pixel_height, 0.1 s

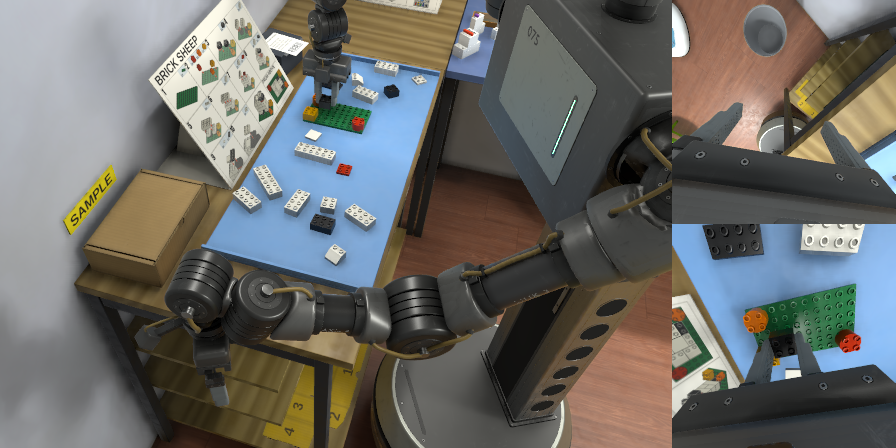R 3 868 1205, 0 100 0, 96 0 -30, 30. L -157 815 430, 0 100 0, -18 0 98, 110. Base. Camera 927, 2 75 67, 100 -3 0

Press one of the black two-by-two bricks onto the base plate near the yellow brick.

R325099056500500500470 L218362112
